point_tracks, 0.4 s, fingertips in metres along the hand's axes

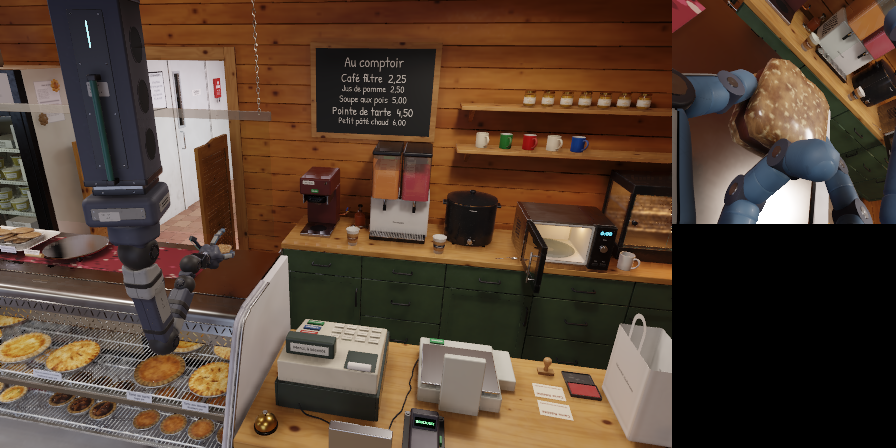R -463 113 1797, 19 -12 97, 98 8 -18, 56, tips 0 -35 145, 86 0 147, -1 38 148, 21 0 94. Base. Camera 2126, 1 -93 -37
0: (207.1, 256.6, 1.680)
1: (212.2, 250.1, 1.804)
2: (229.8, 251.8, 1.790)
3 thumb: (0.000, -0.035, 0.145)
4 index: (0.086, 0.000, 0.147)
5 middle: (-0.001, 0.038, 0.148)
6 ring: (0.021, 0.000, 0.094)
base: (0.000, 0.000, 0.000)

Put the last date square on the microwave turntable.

0: (207.0, 256.6, 1.680)
1: (213.9, 250.2, 1.802)
2: (228.0, 251.6, 1.791)
3 thumb: (0.000, -0.031, 0.144)
5 middle: (0.000, 0.032, 0.147)
6 ring: (0.020, 0.000, 0.094)
base: (-0.012, -0.131, 0.001)
